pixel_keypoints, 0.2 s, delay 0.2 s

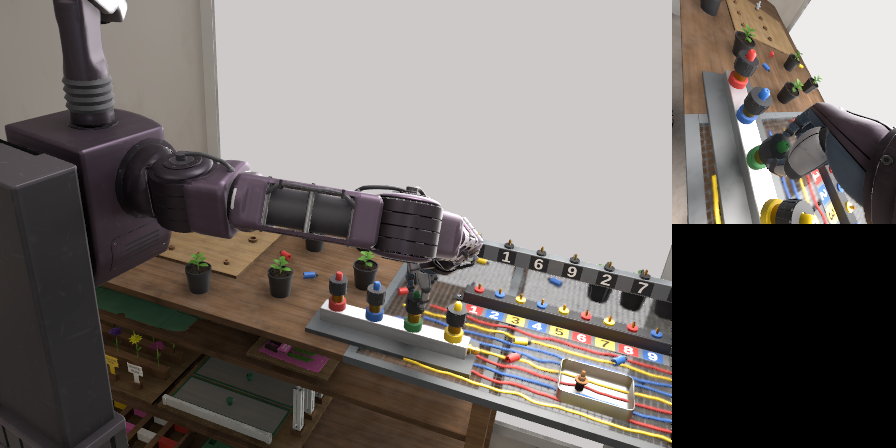R 158 144 1183, -5 90 44, -32 -43 84, 19, tips 13 18 104, 12 62 105, 6 38 53, -9 35 47, -19 35 43. Base. Camera 773, 5 -89 -45

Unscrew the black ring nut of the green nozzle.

R586528500585610510573604492t501513497i502484496m500500501r500500500l500500500 B500500500
